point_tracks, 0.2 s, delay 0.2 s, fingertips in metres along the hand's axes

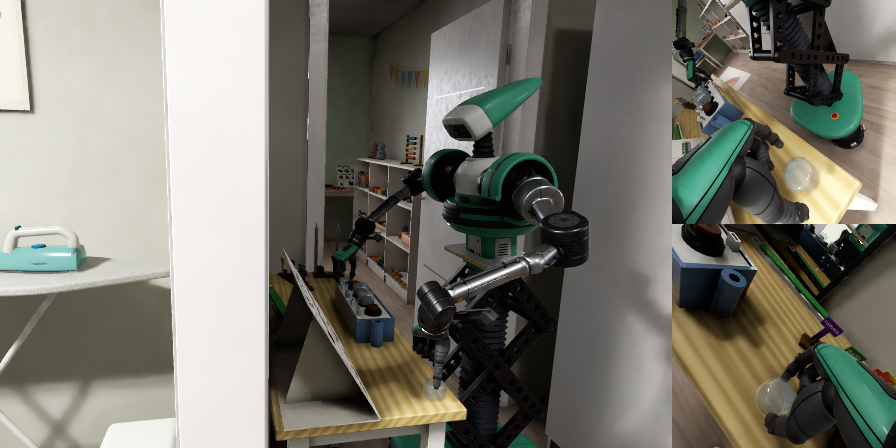R 31 210 1767, -2 98 18, -82 8 -56, 28, tips 15 16 124, 16 73 125, 6 44 64, -10 41 56, -22 41 51. L 218 321 1019, -3 98 18, -18 17 -97, 53, tips 15 0 124, 15 -93 126, 6 -44 74, -10 -40 66, -22 -39 60. Base. Camera 549, 3 -98 -18
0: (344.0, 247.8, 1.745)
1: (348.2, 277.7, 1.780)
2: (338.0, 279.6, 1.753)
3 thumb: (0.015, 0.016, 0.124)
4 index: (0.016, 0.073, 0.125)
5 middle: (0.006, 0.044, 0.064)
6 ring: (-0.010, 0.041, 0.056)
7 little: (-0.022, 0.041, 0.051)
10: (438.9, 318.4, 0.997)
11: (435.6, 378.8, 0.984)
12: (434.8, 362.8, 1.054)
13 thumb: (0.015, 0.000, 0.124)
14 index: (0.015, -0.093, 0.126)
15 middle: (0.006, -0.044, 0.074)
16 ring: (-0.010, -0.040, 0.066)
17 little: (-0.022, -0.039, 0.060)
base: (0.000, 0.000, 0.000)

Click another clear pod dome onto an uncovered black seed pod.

0: (344.7, 246.2, 1.746)
1: (347.5, 276.7, 1.775)
2: (340.5, 277.9, 1.756)
3 thumb: (0.016, 0.034, 0.121)
4 index: (0.017, 0.057, 0.121)
5 middle: (0.006, 0.045, 0.063)
6 ring: (-0.010, 0.042, 0.056)
7 little: (-0.021, 0.041, 0.051)
10: (438.8, 318.2, 0.998)
11: (435.5, 378.5, 0.984)
12: (434.7, 362.7, 1.055)
17 little: (-0.021, -0.039, 0.059)
